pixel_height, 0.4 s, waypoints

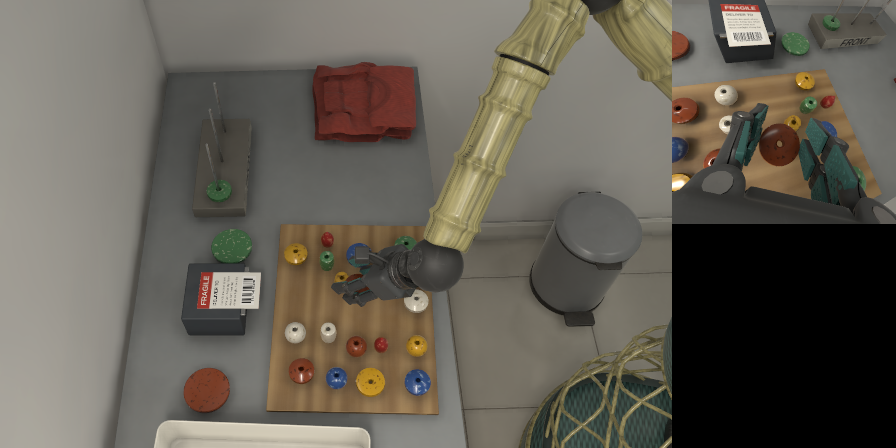R 25 1123 609, -53 79 32, 51 -1 86, 52. Base. Camera 1234, -1 84 55, 100 1 0

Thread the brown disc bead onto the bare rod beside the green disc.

R321233159500494500494 B500500500
